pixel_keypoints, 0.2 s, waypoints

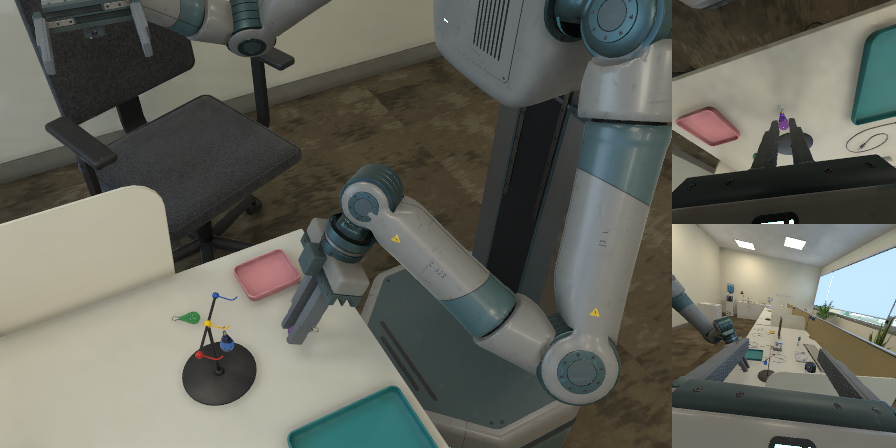R -349 -249 967, 35 70 -62, -94 25 -25, 128. L -63 157 987, -42 75 51, 32 65 -69, 19. Camera 1582, -1 -71 -70

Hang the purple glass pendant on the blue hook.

L489555475453652478453628478
